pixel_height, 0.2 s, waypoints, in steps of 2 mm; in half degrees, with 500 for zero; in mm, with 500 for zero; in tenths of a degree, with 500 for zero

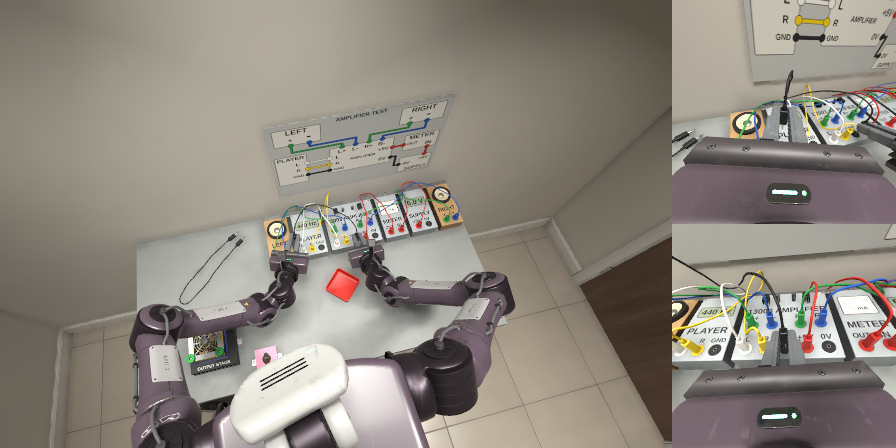R 78 1185 547, -25 46 85, 96 0 28, 11. L -127 1102 506, 9 28 95, 100 0 -10, 11. Base. Camera 2067, 0 89 45, 100 0 0

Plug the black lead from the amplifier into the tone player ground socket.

R356237439500500500489 L294237483500500500489 B500500500
